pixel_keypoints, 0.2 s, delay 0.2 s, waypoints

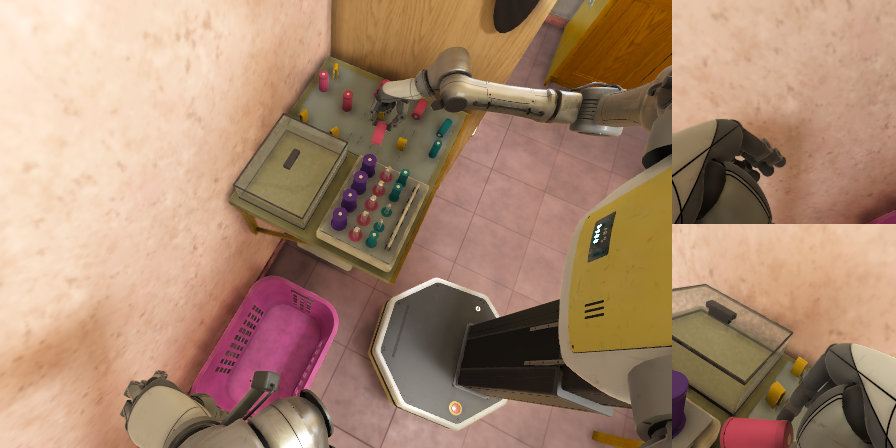R 128 -277 1006, -19 53 83, -93 -36 1, 13, tips 15 29 134, 16 70 135, 7 47 69, -11 45 62. L -197 245 509, -3 37 93, 94 34 -11, 104, tips 9 10 133, 25 -112 135, 6 -113 135, -11 -113 131. Base. Camera 950, 3 -37 -93

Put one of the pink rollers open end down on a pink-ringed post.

R559315407547359433540355431t501514497i502487496m500501498r499502498 L323772500399786500320734500 B500501500
